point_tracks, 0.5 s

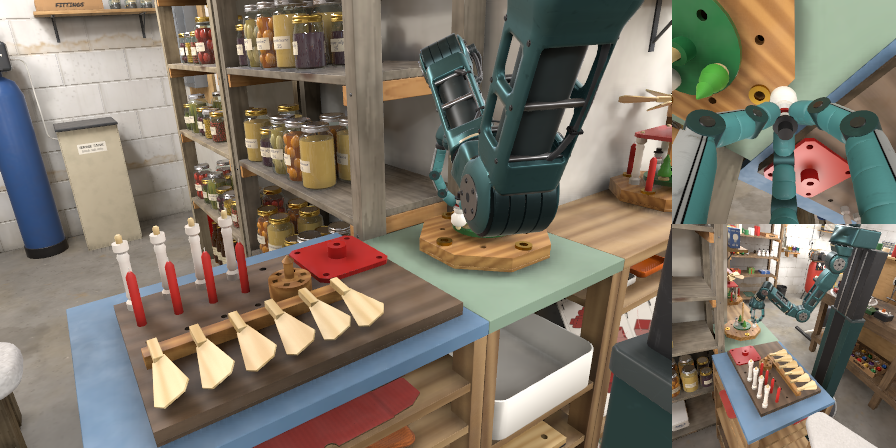R 218 -44 838, 2 92 39, -74 27 -61, 10, tips 0 -12 151, 12 7 152, -12 7 151. Base. Camera 1213, -6 -93 -36
0: (466.0, 129.3, 0.791)
1: (464.8, 195.7, 0.847)
2: (454.7, 199.9, 0.829)
3: (0.000, -0.012, 0.151)
4: (0.012, 0.007, 0.152)
5: (-0.012, 0.007, 0.151)
base: (0.000, 0.000, 0.000)

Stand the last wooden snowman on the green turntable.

0: (509.6, 123.1, 0.833)
1: (505.5, 187.0, 0.886)
2: (497.9, 189.2, 0.877)
3: (0.000, 0.002, 0.143)
4: (-0.008, -0.004, 0.138)
5: (0.008, -0.004, 0.138)
